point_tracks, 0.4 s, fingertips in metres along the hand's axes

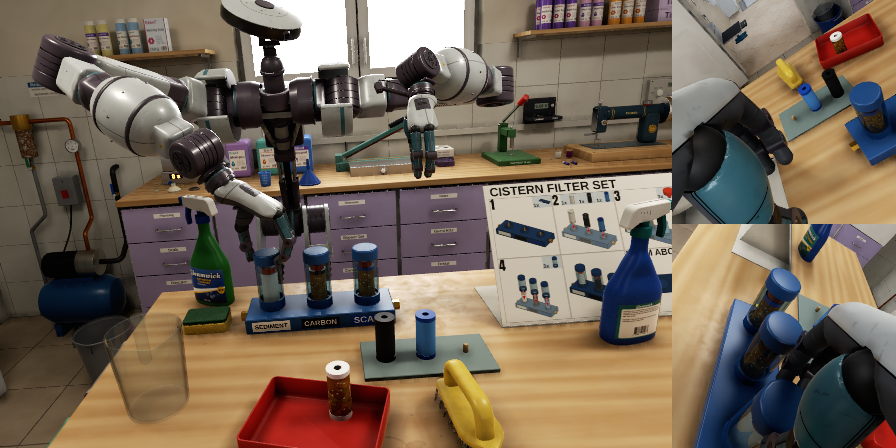R -149 64 1008, 6 95 32, 97 3 -26, 49, tips 21 23 153, 30 94 154, 5 91 154. L 197 -135 1122, 6 95 31, -3 -30 95, 46, tips 21 -25 153, 30 -91 155, 6 -91 154. Base. Camera 522, -7 -95 -31
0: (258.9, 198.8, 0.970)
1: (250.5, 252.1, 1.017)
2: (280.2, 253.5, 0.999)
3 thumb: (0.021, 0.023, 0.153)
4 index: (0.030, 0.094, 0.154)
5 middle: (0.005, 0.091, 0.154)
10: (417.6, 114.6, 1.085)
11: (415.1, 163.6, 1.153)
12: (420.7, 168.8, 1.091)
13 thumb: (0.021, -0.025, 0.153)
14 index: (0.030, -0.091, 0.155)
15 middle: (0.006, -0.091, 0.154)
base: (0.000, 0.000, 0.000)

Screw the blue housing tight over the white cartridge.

0: (259.2, 199.1, 0.971)
1: (254.4, 252.1, 1.019)
2: (276.5, 254.3, 0.999)
3 thumb: (0.024, 0.047, 0.148)
4 index: (0.029, 0.077, 0.152)
5 middle: (0.006, 0.084, 0.152)
10: (418.1, 114.6, 1.085)
11: (415.6, 163.6, 1.153)
12: (421.2, 168.8, 1.090)
13 thumb: (0.021, -0.024, 0.153)
